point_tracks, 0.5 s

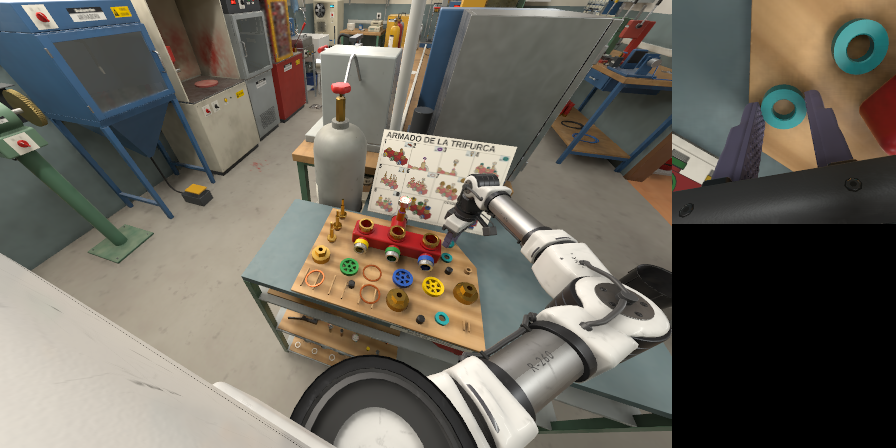R 381 57 749, 1 70 72, -81 42 -40, 32. Base. Camera 606, 0 -69 -72
0: (463.7, 213.9, 0.663)
1: (453.8, 236.5, 0.759)
2: (444.3, 243.6, 0.738)
base: (0.000, 0.000, 0.000)

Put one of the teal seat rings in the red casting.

0: (467.0, 204.6, 0.631)
1: (454.8, 229.2, 0.729)
2: (447.9, 236.9, 0.706)
